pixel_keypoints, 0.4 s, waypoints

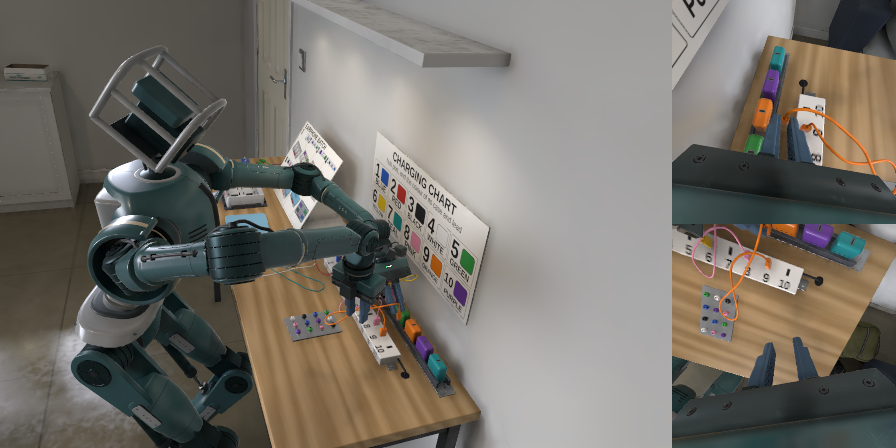R 47 200 1148, 0 83 56, 76 36 -53, 26. L 157 216 1316, 25 95 -21, -94 19 -27, 11. Base. Camera 910, 6 -87 -49

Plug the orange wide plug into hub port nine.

L548557500557625501564623499 B500500500
